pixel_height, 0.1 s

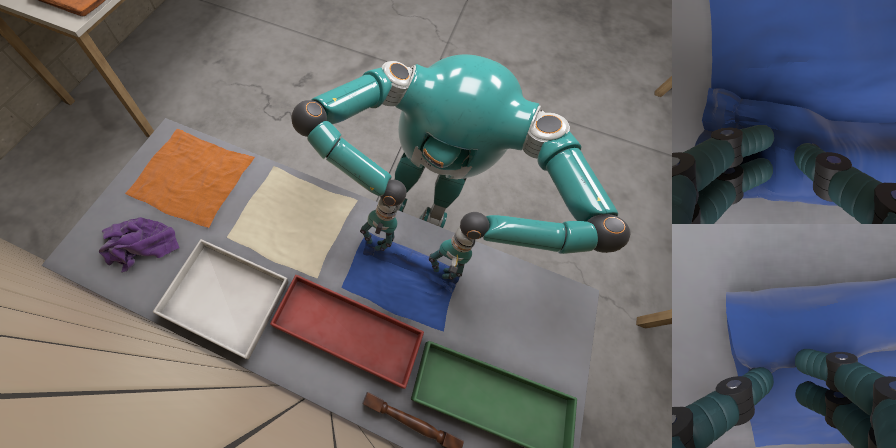R 149 1054 418, -11 97 -24, 92 0 -40, 13, tips 0 -15 145, 12 15 147, -12 15 147. L 358 1057 326, -11 97 -23, -91 0 41, 13, tips 0 15 145, 12 -15 147, -12 -14 147. Base. Camera 1116, 2 91 42, 100 -2 0

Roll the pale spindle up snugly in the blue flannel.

R374242060500500500501t500500500i500499499m500500500 L440270058500500500501t500500500i500500499m500500500 B500500500
